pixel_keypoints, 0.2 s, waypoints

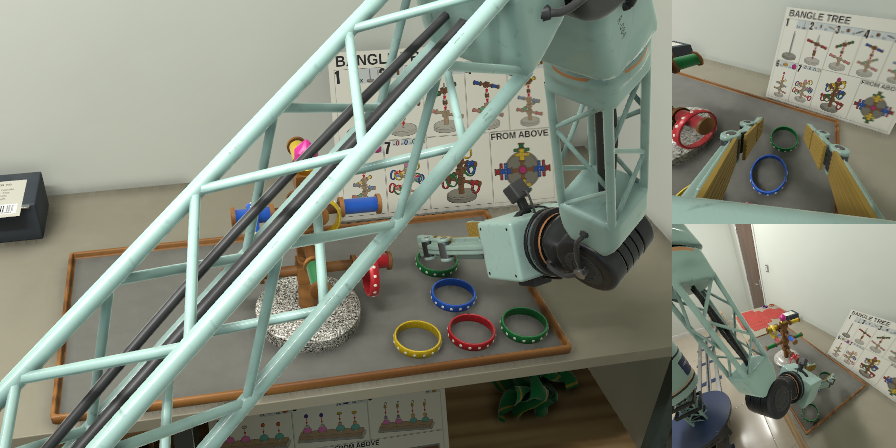R 186 23 1279, -40 0 92, 89 -24 39, 82. Camera 1642, 1 -82 -57

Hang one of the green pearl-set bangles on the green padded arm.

R659522505589531506643508504
